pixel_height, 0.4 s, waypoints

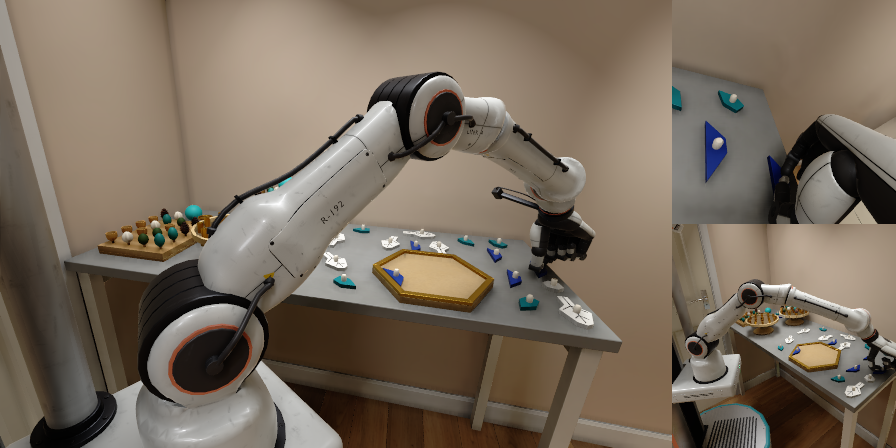R 546 354 734, 2 100 3, 81 -4 59, 1, tips 24 49 154, 26 81 156, 9 62 102, -14 58 90, -30 56 82. Base. Camera 361, 1 32 95, 100 -3 0

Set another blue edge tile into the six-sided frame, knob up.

R541266014500500500499t500502500i500499500m500500498r500500499l501500499 B500500500
